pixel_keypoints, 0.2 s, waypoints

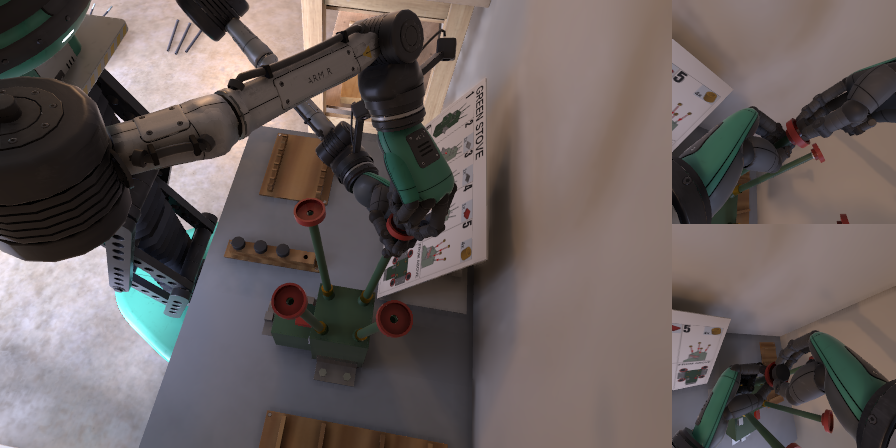R 94 -13 568, -18 58 80, 65 68 -34, 20, tips 14 31 123, 24 64 125, 6 66 125, -10 40 63, -21 39 57. L 79 35 601, -15 79 -60, -97 -23 -5, 0, tips 16 -47 121, 24 -52 126, 5 -42 121, -10 -43 56, -22 -42 51. Base. Camera 883, 2 -49 -87

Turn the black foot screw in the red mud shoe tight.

R603384500565472498573493500t506538480i496479492m499479491r500500498l501500498 L561435512550524514564529514t505468479i493522489m499511493r500500500l500500500 B500500500
